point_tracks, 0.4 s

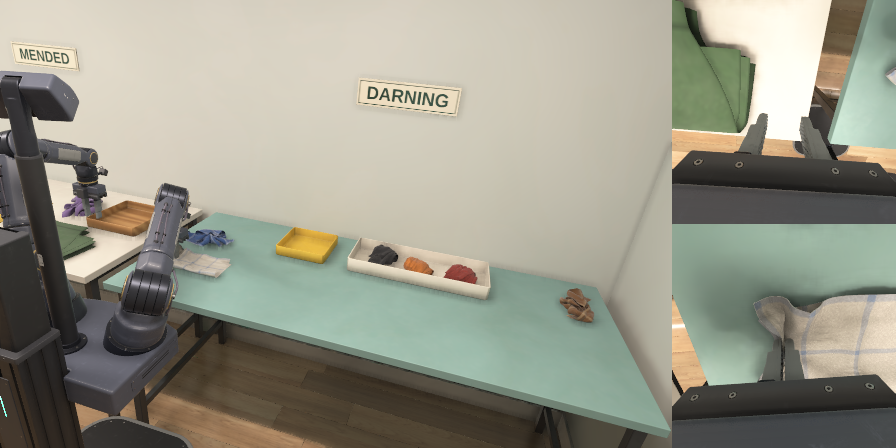R -656 125 1726, -7 91 40, 96 17 -23, 2. L -933 -39 1628, -8 92 39, 96 18 -22, 40. Base. Camera 861, 8 -92 -40
0: (171.7, 227.0, 1.679)
1: (171.8, 253.2, 1.729)
2: (176.6, 254.3, 1.724)
10: (87.6, 183.0, 1.580)
11: (98.9, 214.1, 1.621)
12: (85.9, 211.5, 1.634)
base: (0.000, 0.000, 0.000)

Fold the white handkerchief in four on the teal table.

0: (172.3, 225.7, 1.675)
1: (172.0, 252.0, 1.726)
2: (177.1, 253.1, 1.721)
10: (87.7, 183.1, 1.580)
11: (98.9, 214.2, 1.621)
12: (86.0, 211.5, 1.634)
